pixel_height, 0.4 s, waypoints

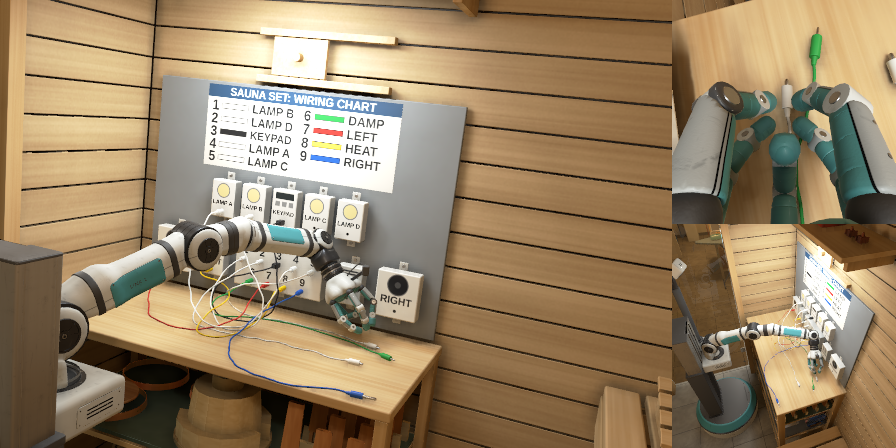R 134 558 1693, 57 74 -35, -81 58 -11, 25, tips 0 -24 147, 24 -8 147, 10 13 147, 13 -17 93, -15 -5 147. Base. Camera 609, 2 17 98, 99 -11 0

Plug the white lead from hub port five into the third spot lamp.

R365334031497493503501t500500500i500500500m500500500r500500500 B500500500
